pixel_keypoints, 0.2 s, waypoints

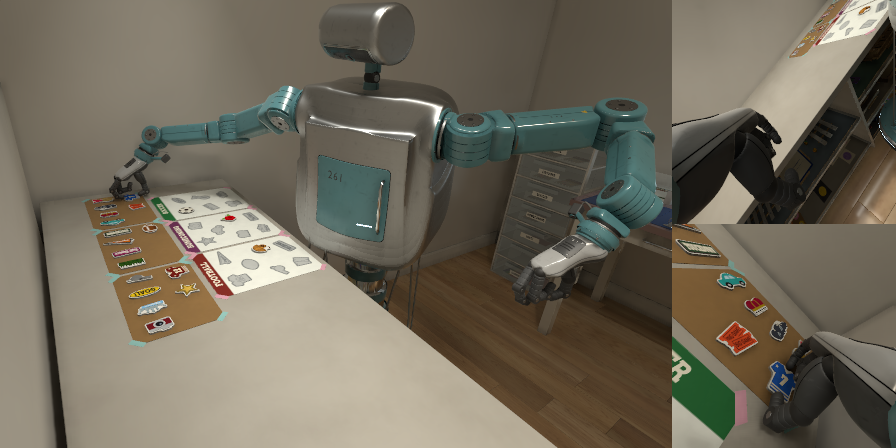R -690 -85 1365, -7 91 41, -77 21 -60, 26, tips 16 18 107, 16 75 108, 6 43 70. L 360 143 719, -7 91 42, 94 -8 33, 28, tips 16 -17 107, 16 -76 107, 6 -44 75. Base. Camera 535, 7 -91 -41

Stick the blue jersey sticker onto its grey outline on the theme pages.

R291406497301456494292459500t501505499i501495499m500500498 L720529500711615501688621499t500500499i500500500m500500500 B500500500
